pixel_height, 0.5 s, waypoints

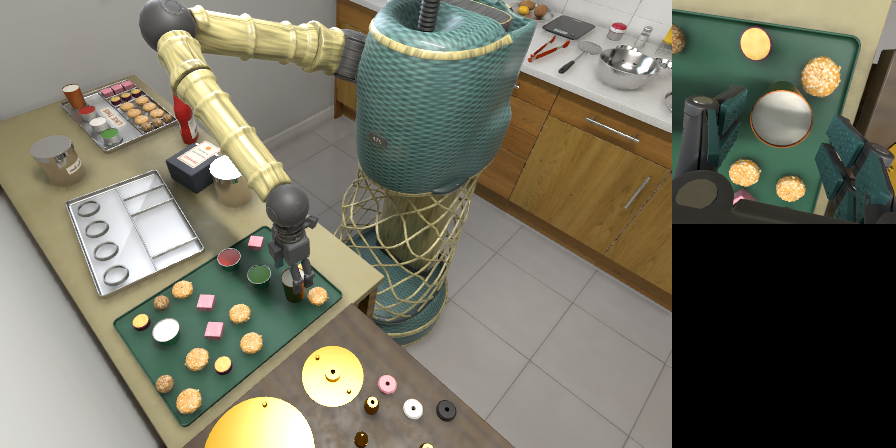R -83 827 582, 0 100 0, 57 0 -82, 77. Base. Camera 938, 2 74 67, 100 -2 0

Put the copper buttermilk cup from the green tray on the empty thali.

R293277085 B500500500
